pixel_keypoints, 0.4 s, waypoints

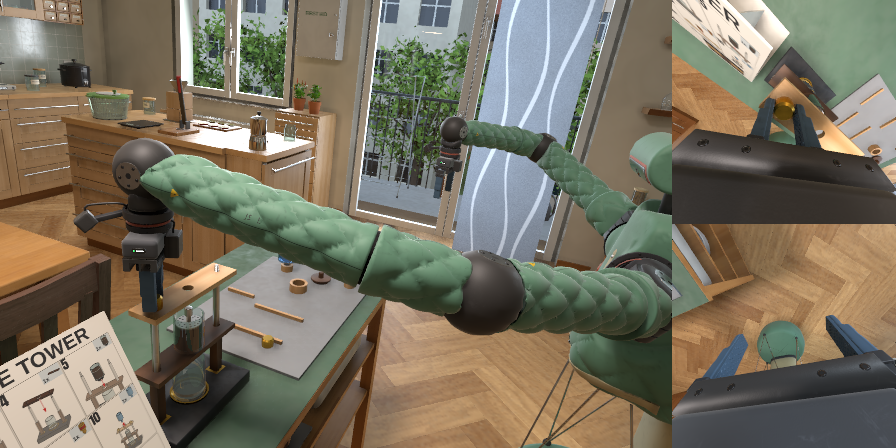R 365 -112 1553, -9 93 35, 51 -26 82, 110. L -289 117 718, -10 93 35, -11 -36 93, 28. Base. Camera 660, 10 -93 -35

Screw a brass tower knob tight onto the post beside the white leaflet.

R611398500 L314504499322594509311625489 B500500500
